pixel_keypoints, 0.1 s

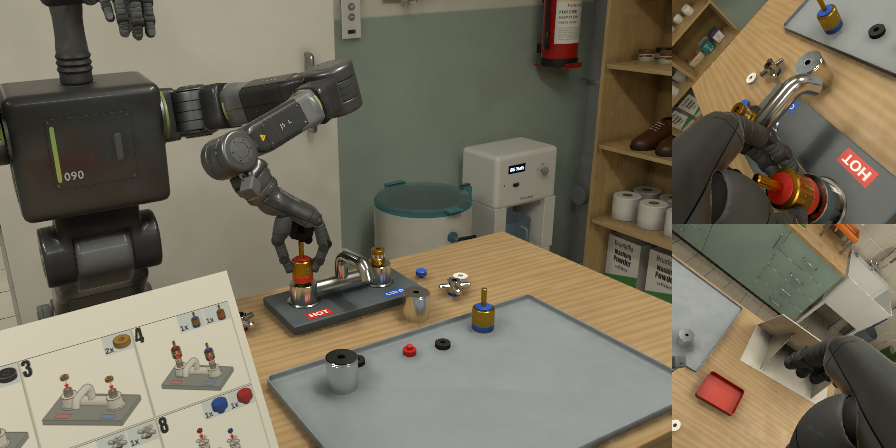R -280 -276 965, 3 94 34, 47 28 -84, 96, tips 15 -12 123, 21 106 124, 4 106 125, -13 107 122, -28 104 102. L -58 68 1170, 3 94 34, -97 11 -22, 26, tips 15 -26 124, 24 -67 125, 6 -67 125, -10 -42 56, -22 -42 51. Camera 1402, -4 -94 -34

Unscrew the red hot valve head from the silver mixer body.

R289104500292202500310208500 L461458499454561500477556499t500501500i499499500m500499500r500500500l500500500
